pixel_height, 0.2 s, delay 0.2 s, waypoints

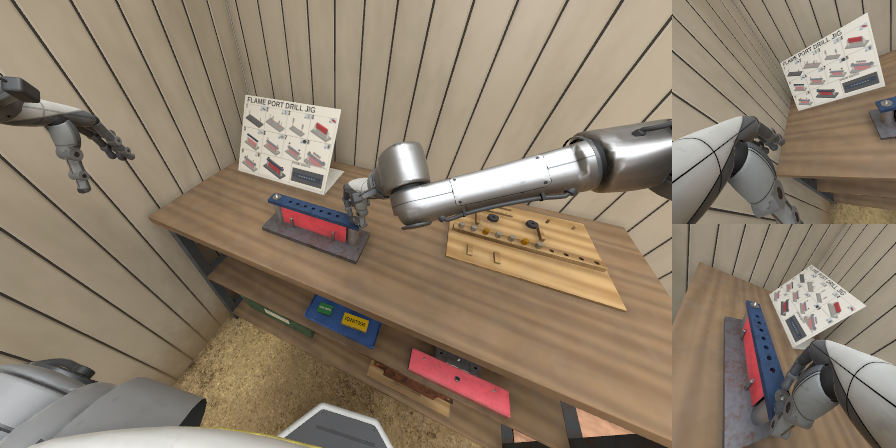R 47 403 437, -4 100 0, -43 -2 90, 8, tips 17 33 122, 18 66 124, 7 49 68, -11 46 60. L -458 232 400, 0 100 0, 12 0 -99, 104, tips 9 10 133, 25 -112 135, 6 -113 135, -11 -113 131. Base. Camera 516, 0 69 72, 100 0 0

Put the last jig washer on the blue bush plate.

R353219108500500500492t501506498i501493497m500499501r500500500 L107167284500501500500 B500500500
